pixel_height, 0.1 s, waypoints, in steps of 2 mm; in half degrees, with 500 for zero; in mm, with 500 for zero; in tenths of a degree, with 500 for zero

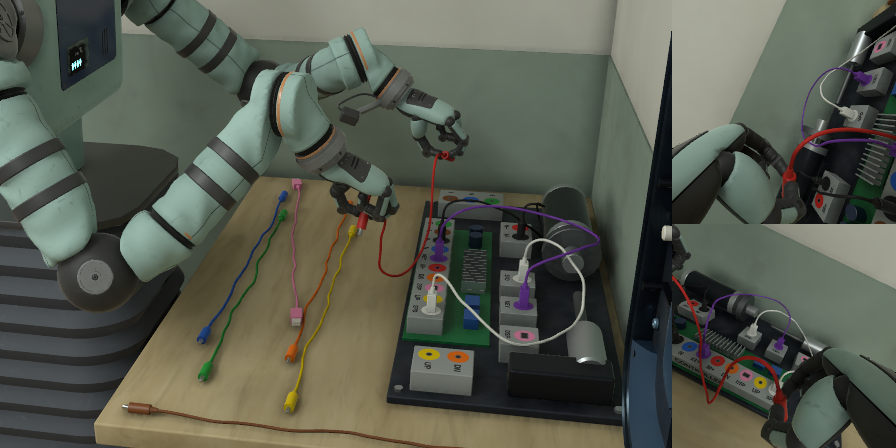R 42 483 1118, 2 93 37, 96 9 -26, 3, tips 16 27 90, 16 47 91, 5 38 52. L 173 472 1329, 36 92 13, -85 27 45, 3, tips 15 -27 91, 15 -47 93, 6 -38 52. Base. Camera 1484, 0 40 92, 100 -1 0

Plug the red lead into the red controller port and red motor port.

R377214501510495497498t502515492i503485489m500500500 L451158505503503497497t503481488i504517487m500500500 B500500500
